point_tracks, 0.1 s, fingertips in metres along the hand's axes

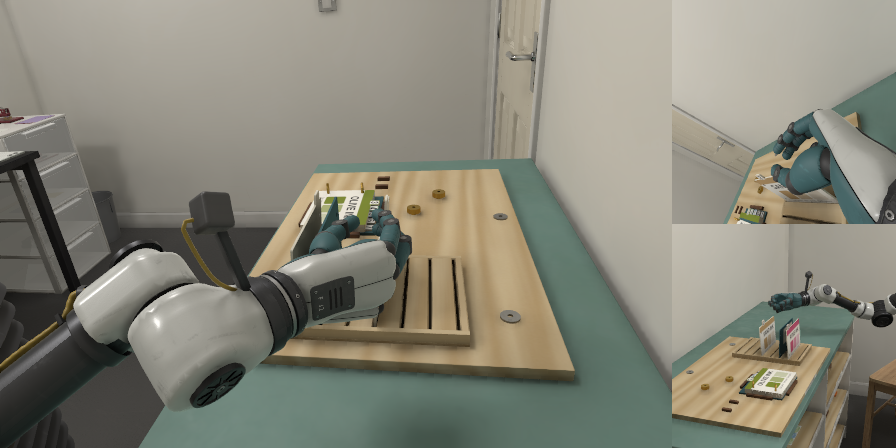R 31 1 505, 18 -42 89, 98 3 -18, 12, tips 15 33 124, 24 60 125, 6 61 125, -10 40 66, -21 39 60. Base. Camera 404, -9 -90 -43
0: (346.5, 284.7, 0.398)
1: (349.0, 223.0, 0.508)
2: (379.4, 224.0, 0.502)
3 thumb: (0.015, 0.033, 0.124)
4 index: (0.024, 0.060, 0.125)
5 middle: (0.006, 0.061, 0.125)
6 ring: (-0.010, 0.040, 0.066)
7 little: (-0.021, 0.039, 0.060)
base: (0.000, 0.000, 0.000)

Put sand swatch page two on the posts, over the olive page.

0: (353.5, 333.3, 0.418)
1: (354.3, 262.9, 0.527)
2: (383.8, 265.3, 0.522)
3 thumb: (0.014, 0.033, 0.124)
